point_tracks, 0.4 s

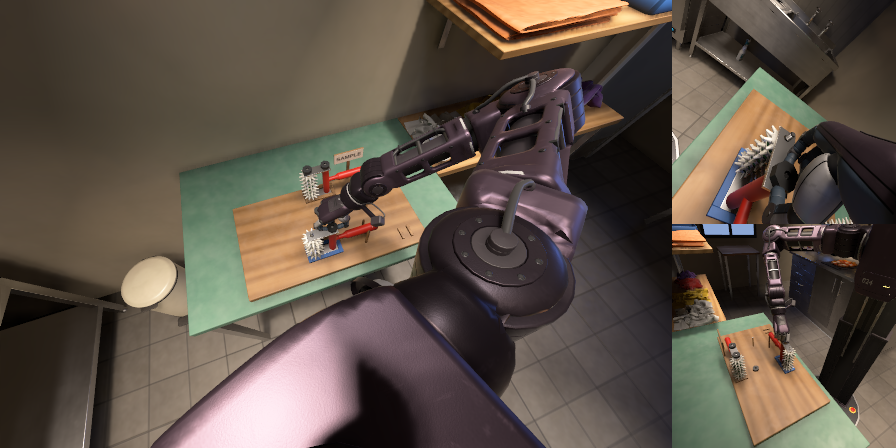R -10 12 634, 1 47 88, -99 13 -6, 13, tips 14 22 90, 15 56 91, 6 38 52, -8 36 47, -18 35 43. Base. Head -39 62. Camera 710, 0 -47 -88
0: (329.9, 202.6, 0.529)
1: (337.3, 226.8, 0.635)
2: (325.1, 228.4, 0.633)
3: (0.014, 0.022, 0.090)
4: (0.015, 0.056, 0.091)
5: (0.006, 0.038, 0.052)
6: (-0.008, 0.036, 0.047)
7: (-0.018, 0.035, 0.043)
base: (0.000, 0.000, 0.000)
head: (-0.688, 1.075)

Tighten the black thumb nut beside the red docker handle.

0: (330.6, 203.2, 0.529)
1: (335.2, 229.4, 0.633)
2: (328.2, 226.8, 0.637)
3: (0.016, 0.031, 0.087)
4: (0.016, 0.046, 0.087)
5: (0.006, 0.038, 0.053)
6: (-0.008, 0.035, 0.048)
